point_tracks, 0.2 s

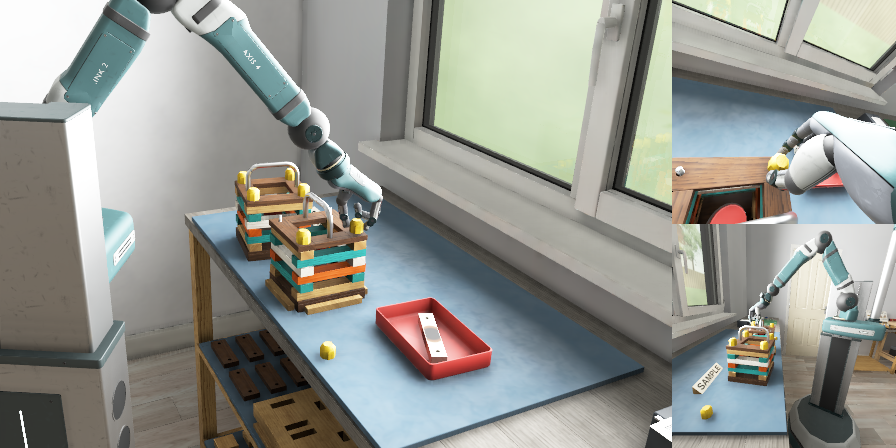R 42 -2 1410, -11 78 62, 99 17 -4, 12, tips 15 27 124, 16 65 125, 6 43 71. Base. Camera 714, 3 -92 -38
0: (364.1, 172.8, 1.336)
1: (348.0, 220.8, 1.411)
2: (364.0, 223.5, 1.410)
3: (0.015, 0.027, 0.124)
4: (0.016, 0.065, 0.125)
5: (0.006, 0.043, 0.071)
base: (0.000, 0.000, 0.000)

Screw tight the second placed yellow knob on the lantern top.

0: (367.3, 167.5, 1.354)
1: (347.9, 221.2, 1.407)
2: (364.8, 222.8, 1.413)
3: (0.015, 0.026, 0.124)
4: (0.015, 0.067, 0.125)
